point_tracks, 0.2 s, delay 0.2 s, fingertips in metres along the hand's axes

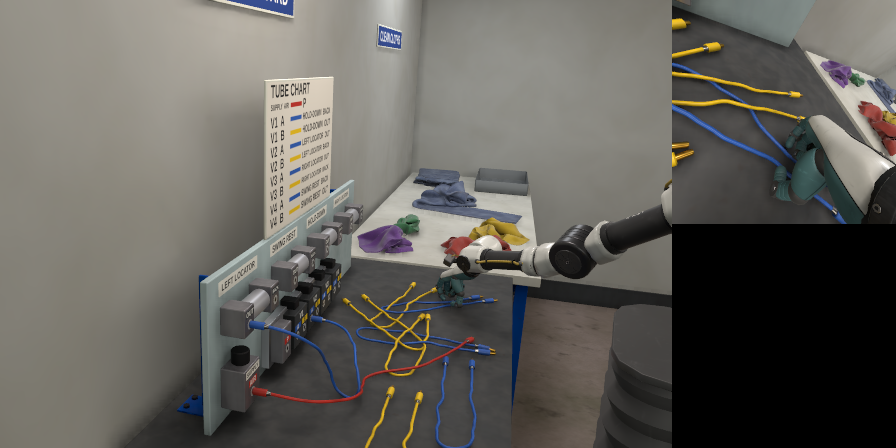R 326 235 1727, -8 97 24, -43 -25 87, 18, tips 17 24 106, 17 70 107, 6 44 74, -10 40 66, -22 39 59. Base. Camera 1510, 3 -96 -26
0: (452.6, 264.7, 1.698)
1: (451.1, 306.3, 1.710)
2: (443.5, 301.6, 1.743)
3 thumb: (0.017, 0.024, 0.106)
4 index: (0.017, 0.070, 0.107)
5 middle: (0.006, 0.044, 0.074)
6 ring: (-0.010, 0.040, 0.066)
7 little: (-0.022, 0.039, 0.059)
base: (0.000, 0.000, 0.000)

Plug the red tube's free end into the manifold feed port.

0: (453.7, 255.3, 1.691)
1: (452.3, 297.2, 1.703)
2: (444.6, 292.6, 1.736)
4 index: (0.017, 0.071, 0.107)
7 little: (-0.021, 0.039, 0.059)
